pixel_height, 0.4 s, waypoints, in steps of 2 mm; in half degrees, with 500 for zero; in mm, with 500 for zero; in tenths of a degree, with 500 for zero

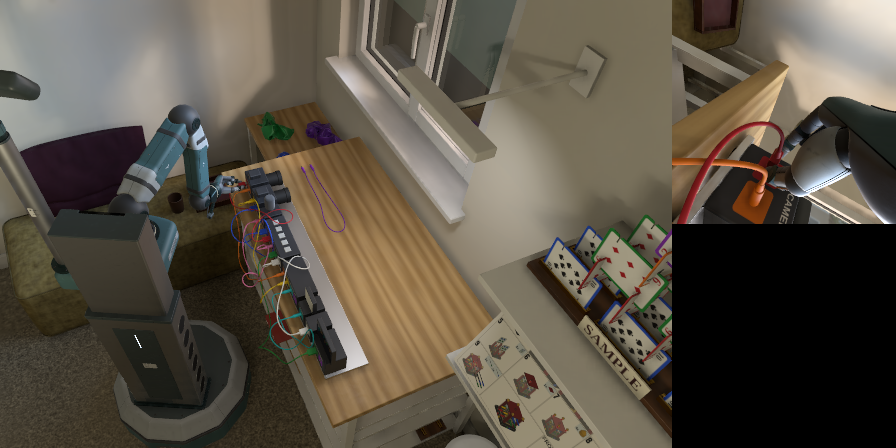R -330 1511 1533, 84 36 40, -44 3 89, 6, tips 16 33 124, 16 63 125, 7 44 63. Base. Camera 2351, 3 75 66, 100 -4 0

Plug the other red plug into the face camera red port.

R240183420495500503494t500511497i501489497 B500500500
